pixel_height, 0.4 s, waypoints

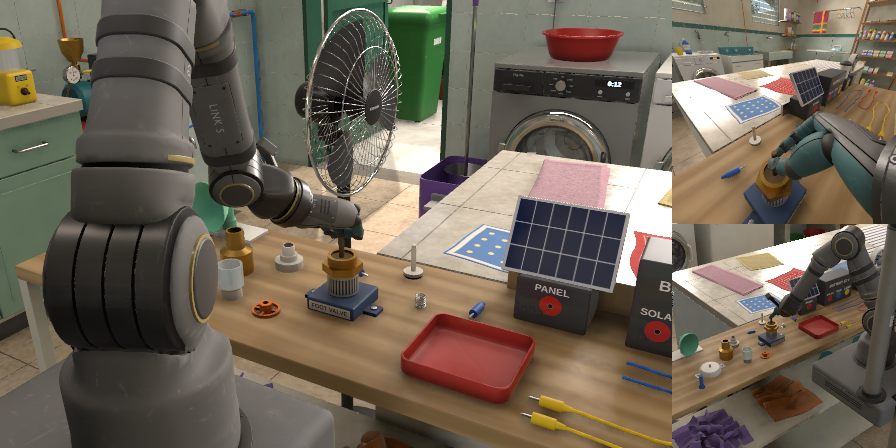R 1 374 855, 11 74 67, 99 0 -16, 0, tips 13 28 105, 14 45 106, 5 37 62. Base. Camera 494, -1 39 92, 100 2 0

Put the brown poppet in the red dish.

R341224133500500500499t500508498i501492498m500500495 B500500500
